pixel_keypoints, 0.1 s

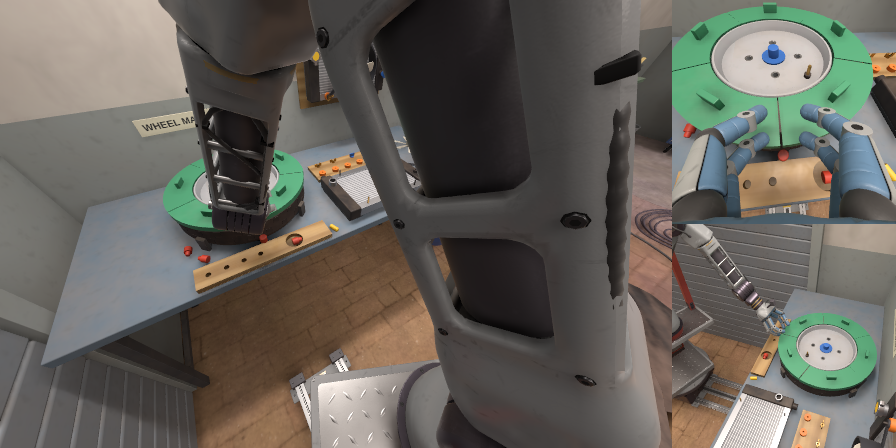R -229 -46 606, -30 -9 95, 91 -33 25, 36, tips 18 -26 147, 18 26 146, -18 26 146, -18 -26 147. Base. Camera 551, 0 -69 -72

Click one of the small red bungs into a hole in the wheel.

R424501495414502494431493495t500500500i500500500m500500500r500500500 B500500500
